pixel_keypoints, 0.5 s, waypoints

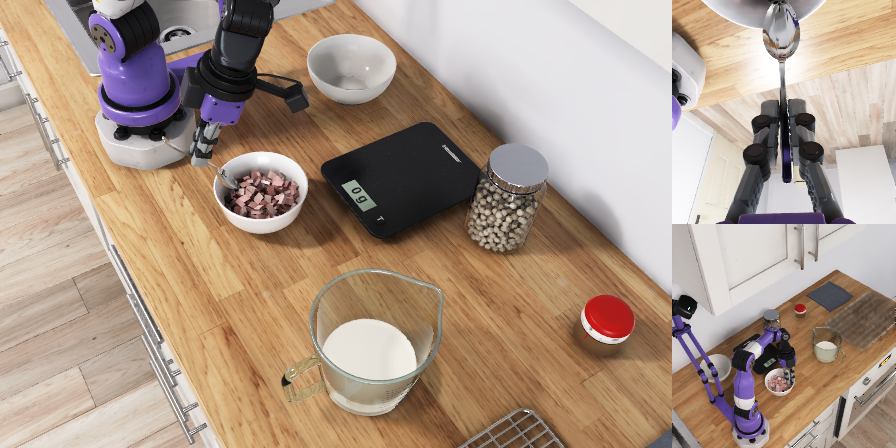R -171 -91 852, -38 61 70, 22 79 -57, 6. Camera 770, 5 -63 -78

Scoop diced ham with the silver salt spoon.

R393298517366394511367410516
